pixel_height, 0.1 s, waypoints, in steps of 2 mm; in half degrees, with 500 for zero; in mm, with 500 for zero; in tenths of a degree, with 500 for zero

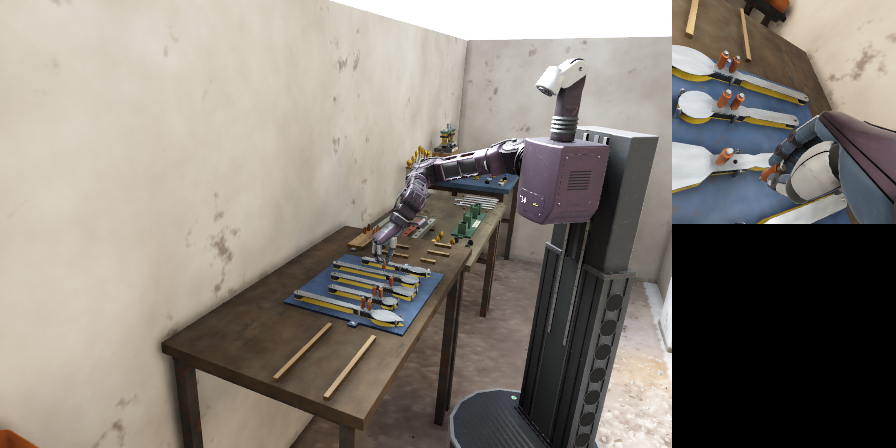R 154 549 1273, 1 100 0, -92 1 -38, 3, tips 12 30 104, 20 47 106, 5 45 105, -8 34 48, -18 34 44. Base. Camera 1462, 0 32 95, 100 -1 0

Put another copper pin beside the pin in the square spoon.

R384269448499499500497t502511496i498493497m500496498r500500501l501499501 B500500500
